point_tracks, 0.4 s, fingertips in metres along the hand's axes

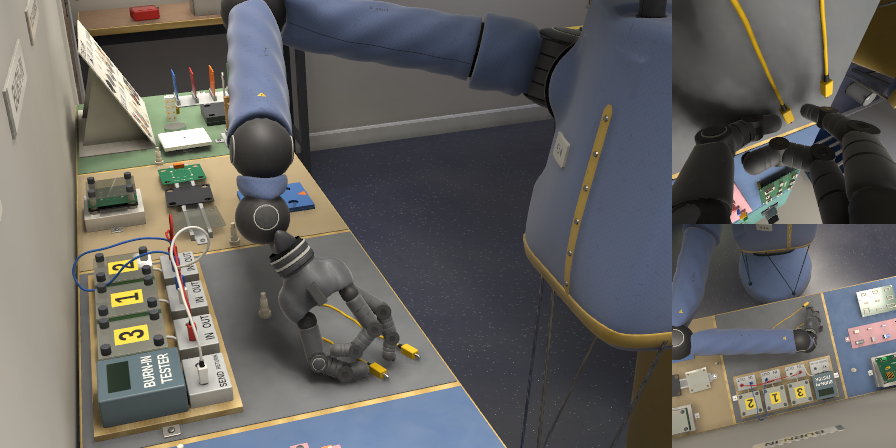R 48 203 1211, 57 81 15, 81 -58 2, 0, tips 0 -14 168, 15 31 178, -15 -25 119. Base. Camera 720, -4 -90 -42
0: (320.5, 297.2, 1.193)
1: (362.6, 366.8, 1.211)
2: (373.8, 358.7, 1.211)
3 thumb: (0.000, -0.014, 0.168)
4 index: (0.015, 0.031, 0.178)
5 middle: (-0.015, -0.025, 0.119)
base: (0.000, 0.000, 0.000)

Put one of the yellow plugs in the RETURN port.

0: (321.4, 300.9, 1.196)
1: (364.1, 369.9, 1.214)
2: (375.3, 361.6, 1.214)
3 thumb: (0.000, -0.020, 0.162)
base: (0.000, 0.000, 0.001)
